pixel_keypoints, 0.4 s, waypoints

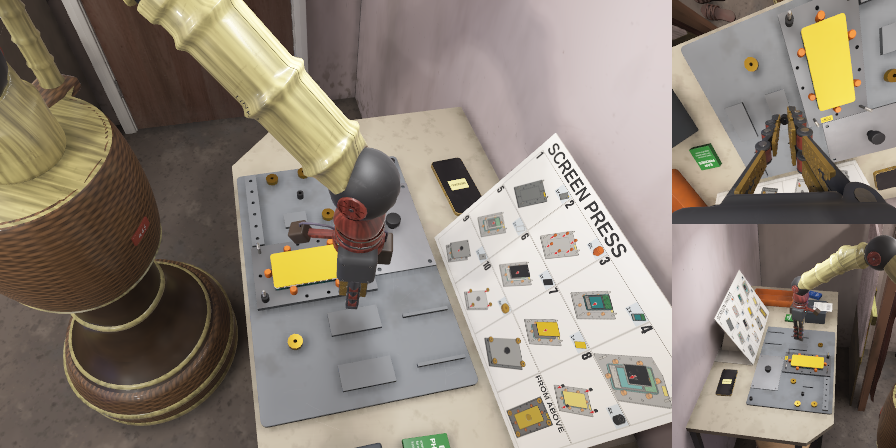R 27 115 755, -2 58 82, 8 -81 58, 11. Base. Camera 779, 2 -58 -82

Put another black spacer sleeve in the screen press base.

R538501559532571555533551550 B500500500
